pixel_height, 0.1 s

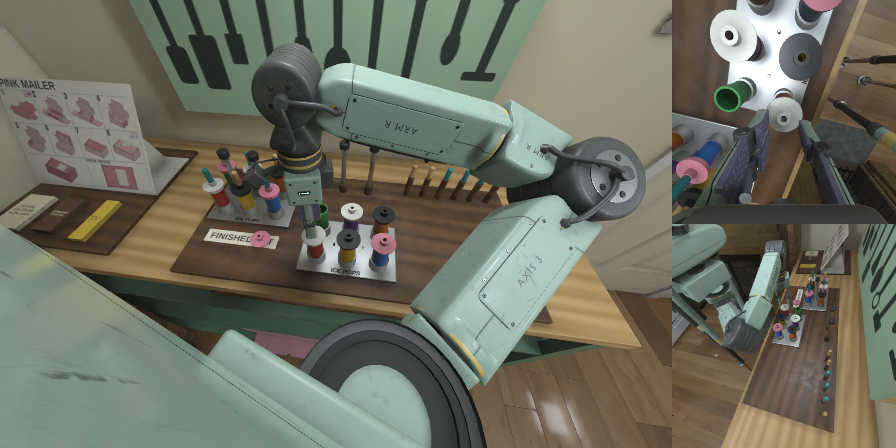R -52 350 278, 0 100 0, 13 0 -99, 34. Base. Head 26 52. Camera 515, 0 79 62, 100 0 0

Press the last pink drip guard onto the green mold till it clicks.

R301215178500484500502 B500500500
